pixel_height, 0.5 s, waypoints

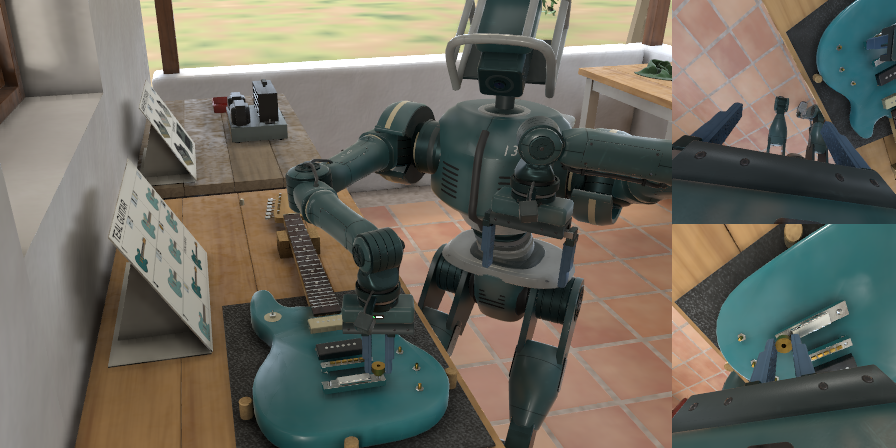R 59 658 876, 1 100 0, -100 1 6, 21. L 288 500 906, 0 100 0, -84 0 55, 110. Base. Camera 745, -1 42 91, 100 2 0

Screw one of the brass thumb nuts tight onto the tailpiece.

R377365082501533500479 L523267245
